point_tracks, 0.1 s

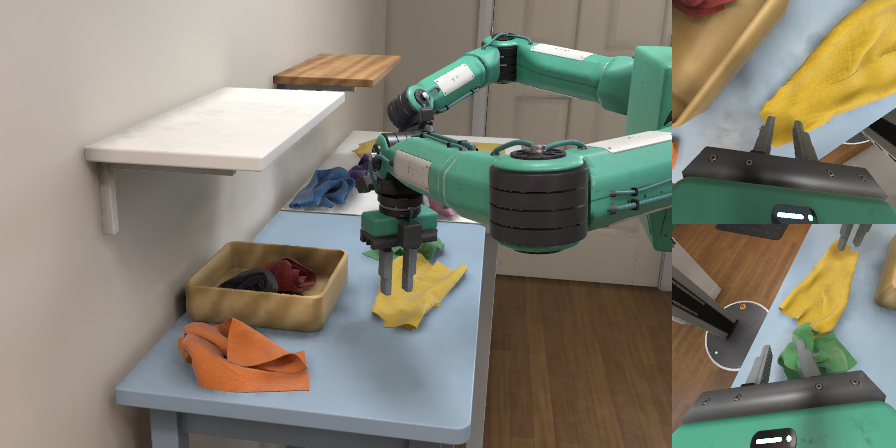R 190 -41 1529, 20 91 -35, -94 9 -32, 36. L 96 96 1267, -2 95 32, 92 -11 38, 27. Base. Camera 1328, 1 -95 -31
0: (419.6, 146.1, 1.571)
1: (448.0, 200.5, 1.538)
2: (421.3, 202.8, 1.520)
10: (398.8, 211.1, 1.229)
11: (408.9, 281.6, 1.276)
12: (382.4, 285.8, 1.258)
base: (0.000, 0.000, 0.000)

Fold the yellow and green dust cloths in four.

0: (419.4, 146.5, 1.571)
1: (447.9, 200.8, 1.538)
2: (421.2, 203.2, 1.520)
10: (393.1, 218.8, 1.198)
11: (403.5, 290.2, 1.247)
12: (376.6, 296.3, 1.223)
